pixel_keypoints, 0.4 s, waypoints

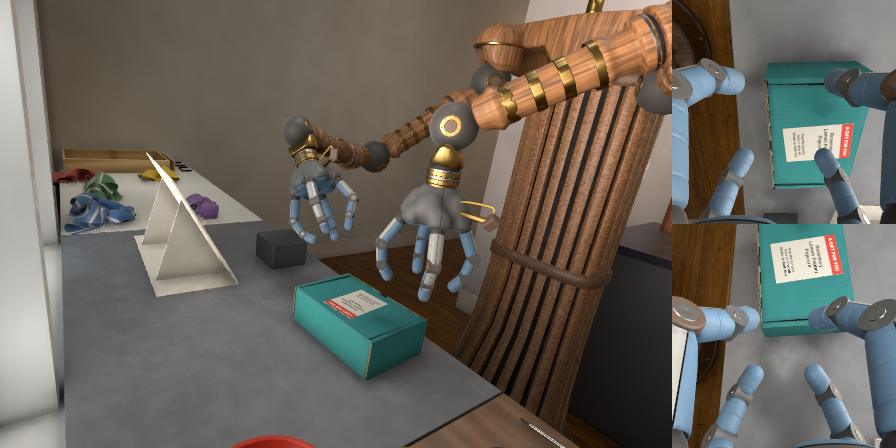R -15 14 922, 30 91 -29, -93 35 12, 70, tips 0 -45 179, 44 0 179, 0 45 179, -45 0 179. L 163 102 737, -14 95 28, -11 26 -96, 105, tips 0 62 179, 62 0 179, 0 -62 179, -62 0 179. Base. Camera 1323, 11 -95 -29

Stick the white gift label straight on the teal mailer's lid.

R489411552516468560480483568t500500500i499500500m500500500r500500500 L645473456640589452623548466t500501499i500500500m500500500r500500500 B500500500
